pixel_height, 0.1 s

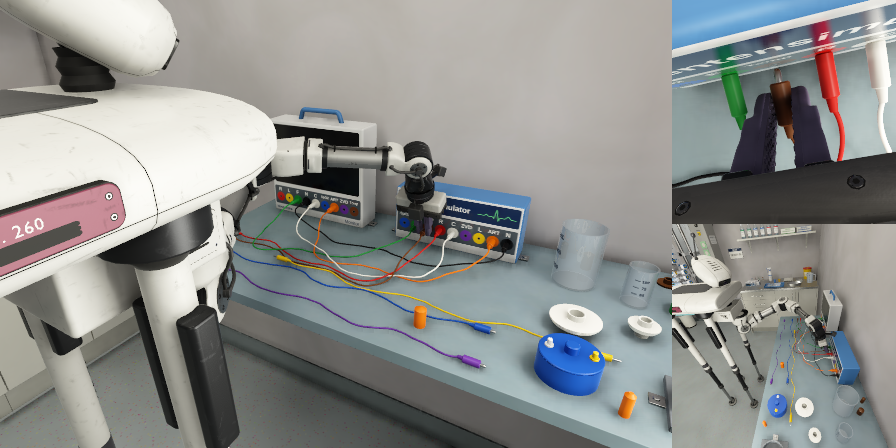R 216 478 992, 19 92 34, 86 1 -52, 13. Base. Camera 535, -1 42 91, 100 2 0

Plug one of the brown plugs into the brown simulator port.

R424227058499500500487 B500500500
